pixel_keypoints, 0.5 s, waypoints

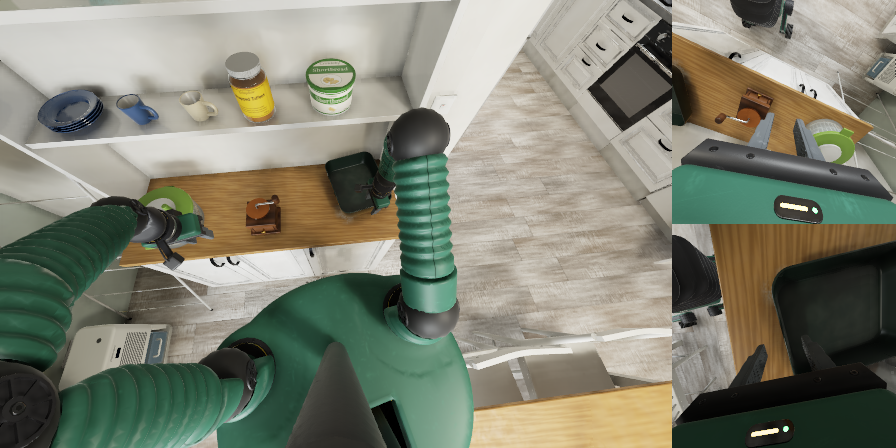R 146 -80 930, -5 26 97, -29 -93 23, 60. L -372 36 617, -8 17 98, -95 28 -13, 35. Base. Camera 1662, 0 -41 -91

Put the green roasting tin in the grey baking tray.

R538458543534483541530465535 L338509500
